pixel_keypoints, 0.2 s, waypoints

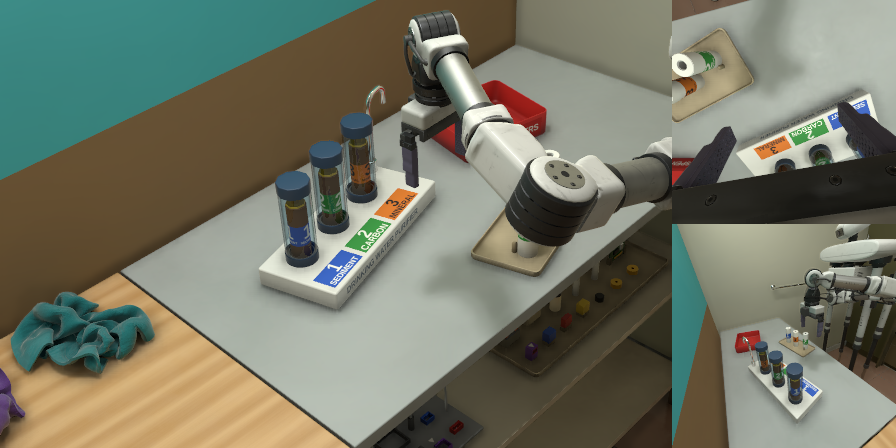R 163 -99 1580, 8 80 59, -71 46 -53, 110. Base. Camera 1949, -8 -80 -59

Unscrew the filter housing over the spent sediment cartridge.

R582308500604386495564426506 B501500500
